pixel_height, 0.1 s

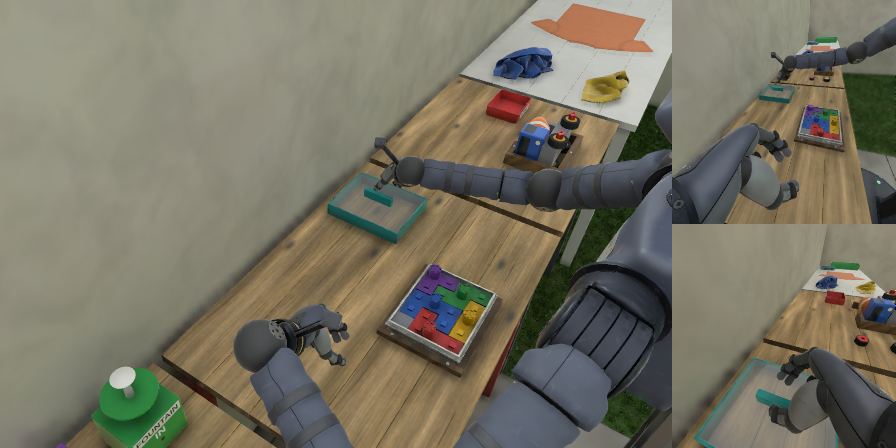R 146 939 1205, -48 83 29, 52 0 86, 36, tips 15 22 124, 24 72 125, 6 72 125, -10 40 66, -22 39 60. L 21 790 551, 53 84 2, 3 0 -100, 34, tips 15 -22 124, 24 -71 125, 6 -71 125, -10 -41 65, -22 -39 60. Base. Camera 1054, 1 67 74, 100 -2 0

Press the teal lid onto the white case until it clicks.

R380183104501504502499t499501500i500500500m500500500r500500500l500500500 L339346264500500500501t500501500i500499500m500500500r500500499l500500500
